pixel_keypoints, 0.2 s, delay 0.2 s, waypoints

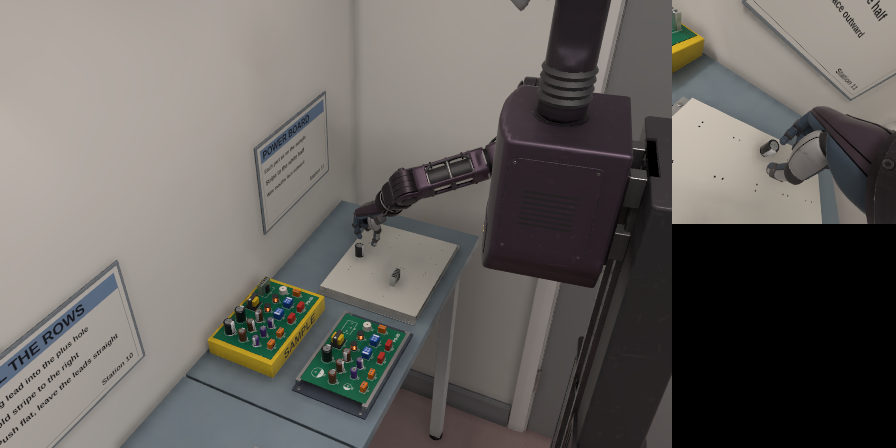R 72 34 1512, 2 82 58, -74 -38 56, 17, tips 13 18 104, 13 61 106, 5 36 62, -9 34 56, -18 33 50. Base. Camera 1792, -3 -81 -59

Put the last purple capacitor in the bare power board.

R541427558544494554537482557t500500500i500501500m500500499l500500500 B501500500
